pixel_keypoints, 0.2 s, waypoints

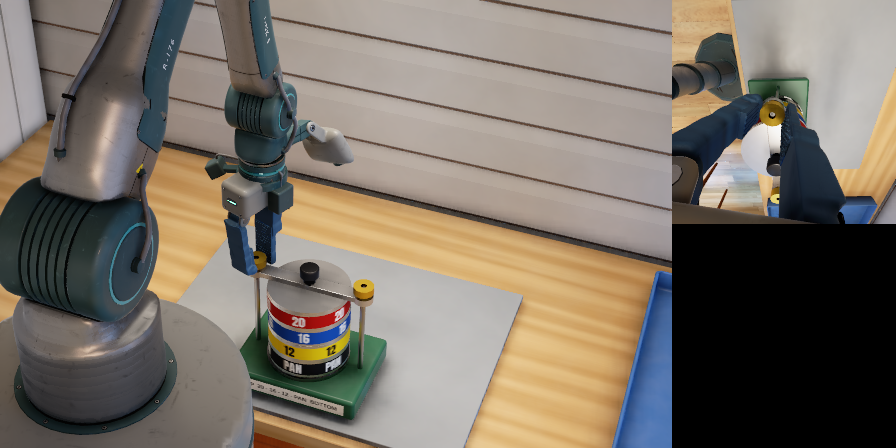R -105 44 1613, -3 80 60, 64 -45 63, 28. Base. Camera 1203, 2 -80 -60

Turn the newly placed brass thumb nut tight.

R428445497415552502443542492 B500500500
